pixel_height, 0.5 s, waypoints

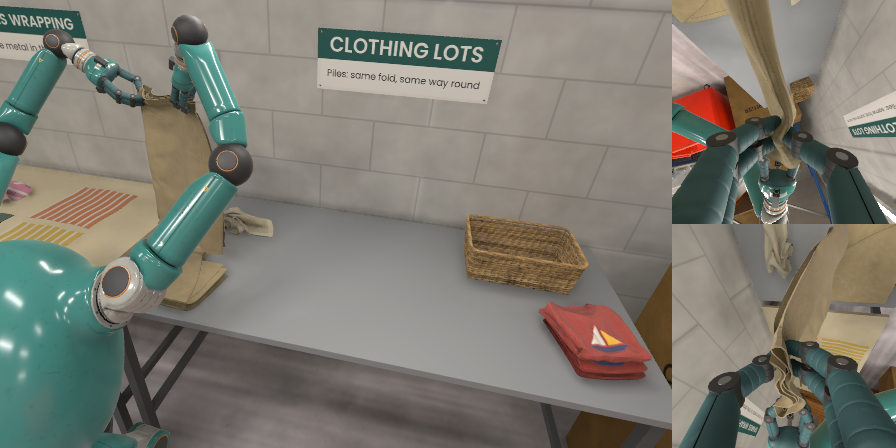R -389 288 1061, -33 79 52, -33 42 -85, 0, tips 0 -9 147, 12 8 147, -12 7 148. L -529 289 1115, 85 52 -10, 33 -37 87, 0, tips 0 5 145, 12 -11 147, -12 -11 146. Base. Camera 828, 2 52 85, 100 -4 0

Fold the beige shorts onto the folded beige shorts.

R185103540500500500500t500530482i500478488m500477488 L140095540500500500500t500476485i500522489m500519491 B500500500
